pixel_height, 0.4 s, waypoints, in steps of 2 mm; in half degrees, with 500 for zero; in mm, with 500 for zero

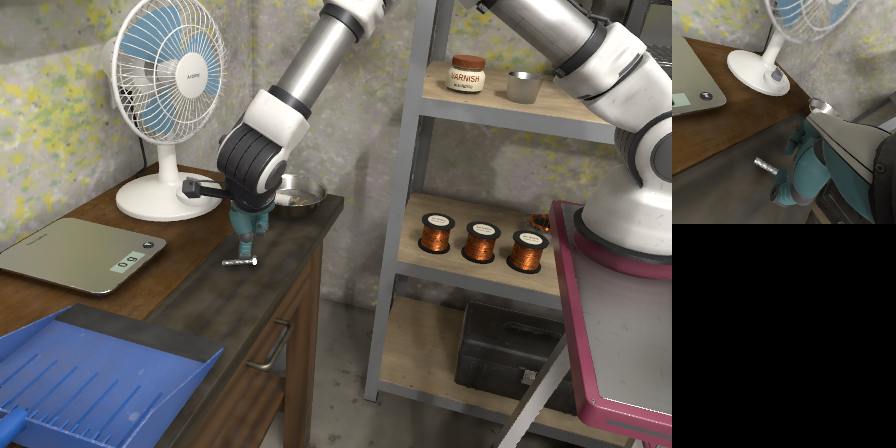R -120 459 728, 0 100 0, -13 0 99, 13, tips 17 28 106, 17 67 108, 6 44 74, -10 40 66. Camera 1250, 3 48 88, 100 -7 0

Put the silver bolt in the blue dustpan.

R244264381500498500501t500501500i500497499m500500500r500500500
